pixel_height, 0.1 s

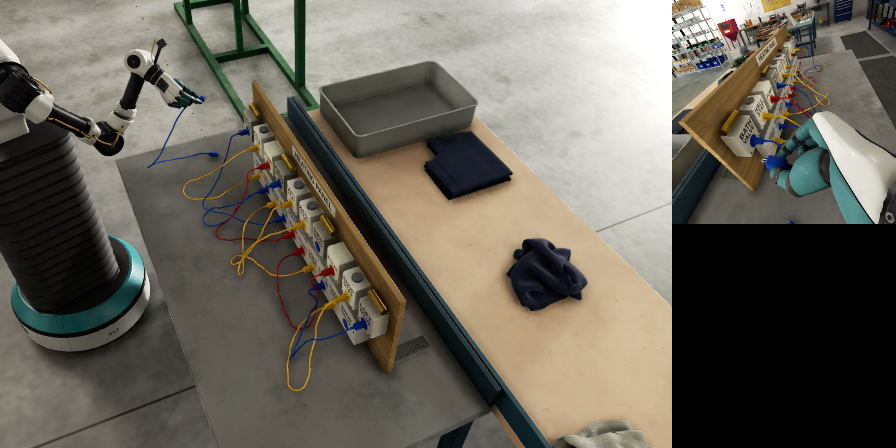R -416 1219 1722, 73 63 26, 34 0 -94, 4, tips 15 32 124, 16 58 126, 7 45 63, -10 43 56, -22 42 51. Base. Camera 1506, 3 72 69, 100 -4 0

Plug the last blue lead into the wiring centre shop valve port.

R196085339502499492496t501511497i502490497m500500500r500499500l500500501 B500500500
